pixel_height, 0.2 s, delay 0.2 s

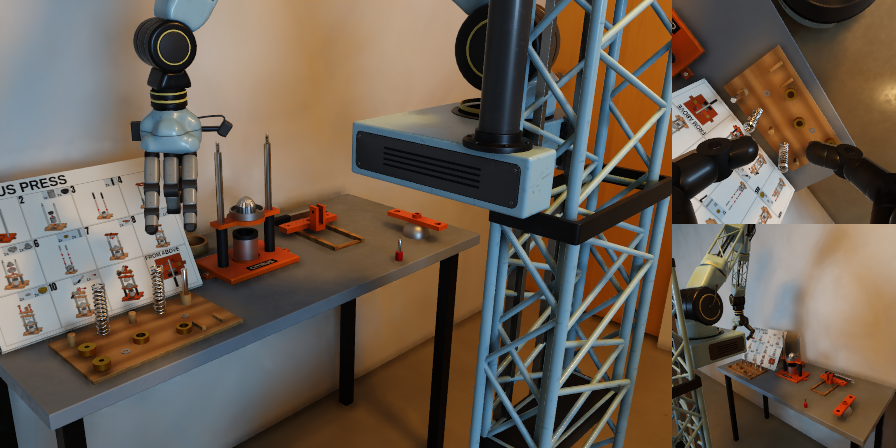R -276 377 1134, 0 100 3, 14 3 -99, 42, tips 0 -36 159, 30 124 157, 0 30 160, -30 121 160. Base. Camera 629, 0 34 94, 100 -1 0

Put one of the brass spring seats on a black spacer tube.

R178259149500497501499t500501499i500501500m500500500r500504497 B500500500
